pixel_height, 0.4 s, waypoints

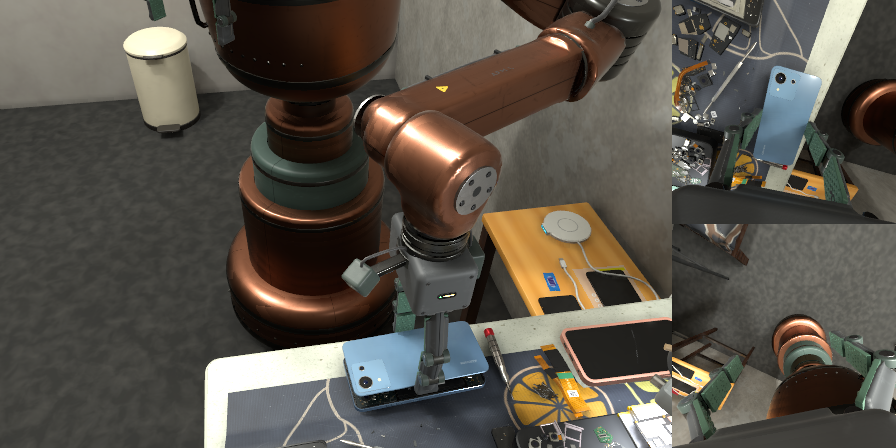R -223 367 838, 0 100 0, -81 0 59, 138. L 95 558 386, 0 100 0, -21 0 98, 74. Camera 603, 0 68 73, 100 0 0

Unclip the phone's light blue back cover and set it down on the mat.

R190029236 L294367040500505499483
